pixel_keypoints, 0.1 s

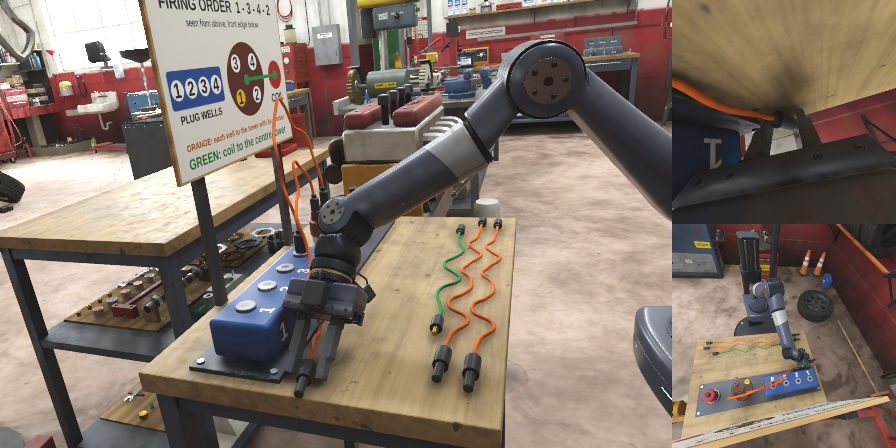R -39 199 692, -24 90 -37, 89 6 -45, 35. Camera 1221, -10 -94 -32

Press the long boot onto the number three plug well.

R492592501465711489478715512
